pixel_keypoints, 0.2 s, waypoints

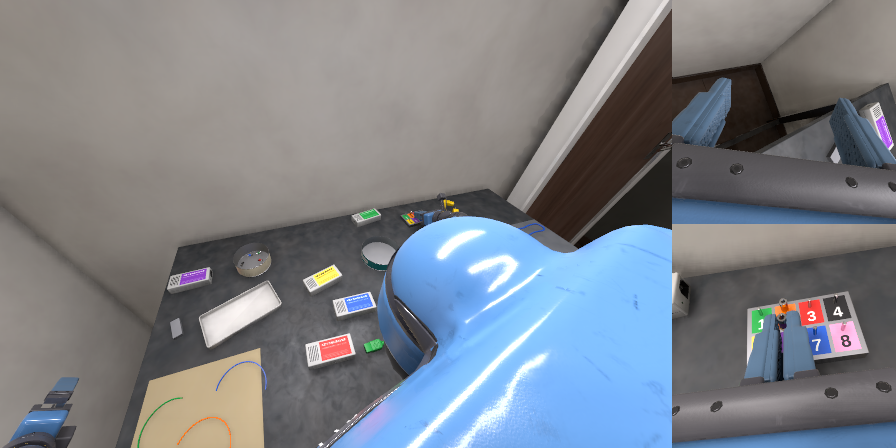R 374 -43 1017, -31 -17 94, 94 -23 27, 8. L -557 368 435, -64 10 76, 26 -90 34, 94. Base. Head -46 41. Camera 694, 0 -75 -66

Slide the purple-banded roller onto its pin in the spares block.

R600490501579486503582485500 L190843500 B500500500 E500500
